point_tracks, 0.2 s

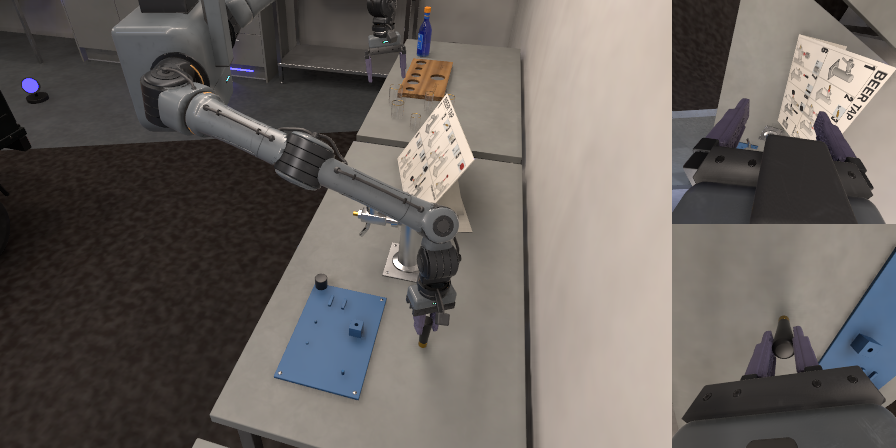R 207 233 1069, 1 77 64, -97 16 -17, 28. L 160 -471 1470, 12 83 55, 99 -11 -6, 94. Base. Camera 942, -1 -76 -64
0: (431.4, 289.1, 0.991)
1: (434.7, 322.1, 1.073)
2: (415.3, 326.3, 1.065)
10: (383.1, 34.7, 1.405)
11: (403.7, 72.1, 1.467)
12: (367.7, 76.7, 1.474)
base: (0.000, 0.000, 0.000)

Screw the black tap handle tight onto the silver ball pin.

0: (431.8, 276.2, 0.974)
1: (429.4, 311.7, 1.053)
2: (421.3, 314.0, 1.049)
10: (383.2, 34.7, 1.404)
11: (403.8, 72.2, 1.466)
12: (367.8, 76.8, 1.473)
